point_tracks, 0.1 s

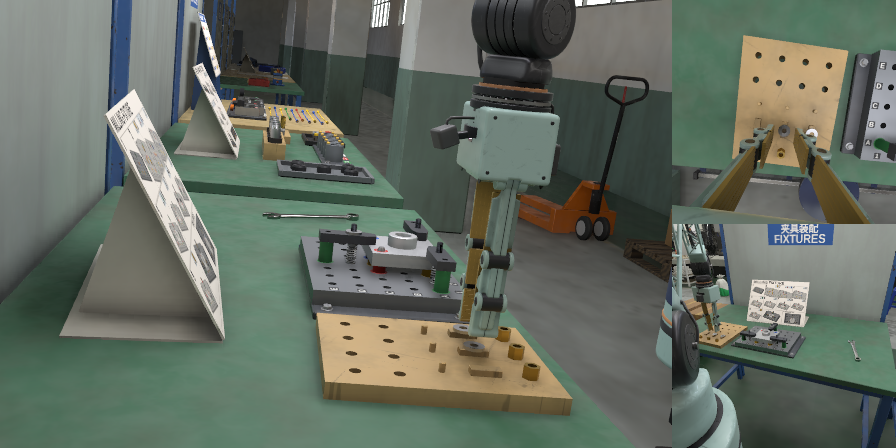R 172 102 948, -10 97 22, -6 -22 97, 40. Camera 351, 10 -97 -22
0: (493.6, 210.2, 0.922)
1: (485.1, 316.7, 0.918)
2: (473.2, 300.2, 0.977)

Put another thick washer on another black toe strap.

0: (491.2, 222.4, 0.925)
1: (482.8, 328.5, 0.922)
2: (471.0, 311.3, 0.981)
